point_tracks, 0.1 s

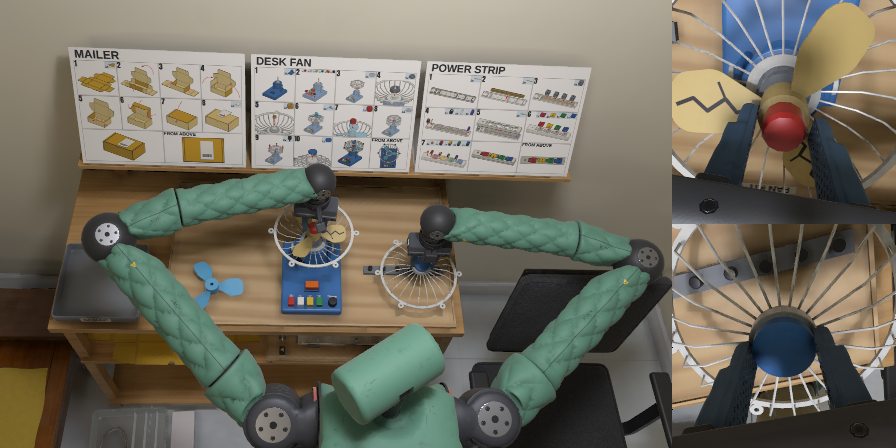R 238 105 1863, -7 53 84, 100 4 6, 43. L -58 7 1828, -7 53 85, -99 -12 -1, 38. Camera 1762, 7 -53 -85
0: (430.0, 239.0, 1.762)
1: (410.3, 261.0, 1.861)
2: (433.0, 261.7, 1.865)
10: (315.5, 200.8, 1.726)
11: (302.6, 224.4, 1.827)
12: (324.0, 227.0, 1.828)

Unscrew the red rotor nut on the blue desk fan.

0: (430.1, 239.0, 1.761)
1: (412.1, 261.0, 1.861)
2: (431.3, 261.7, 1.864)
10: (315.8, 200.7, 1.726)
11: (304.6, 220.2, 1.834)
12: (322.6, 231.0, 1.820)
